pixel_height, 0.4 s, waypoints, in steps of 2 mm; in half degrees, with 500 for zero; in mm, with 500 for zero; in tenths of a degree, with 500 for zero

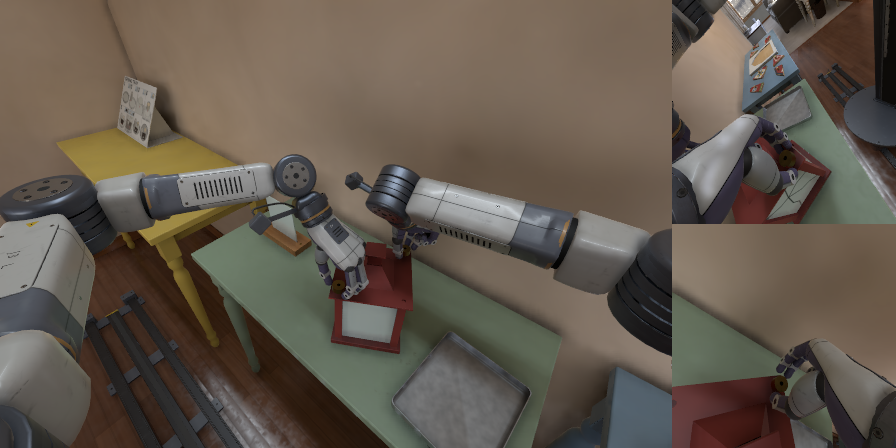R 153 436 462, 0 100 1, 71 0 70, 29, tips 15 25 124, 24 69 125, 6 68 125, -10 41 65, -21 40 59. L 5 437 360, 0 100 0, -82 0 57, 29, tips 15 -25 124, 24 -69 125, 6 -69 125, -10 -41 65, -21 -39 59. Base. Camera 1407, 0 62 78, 100 0 0

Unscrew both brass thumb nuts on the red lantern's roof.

R404248485499542499501t500500500m500500500r500499500l500499501 L338284485500542500499t500500500i500501500m500500500r500500500l500500500 B500500500
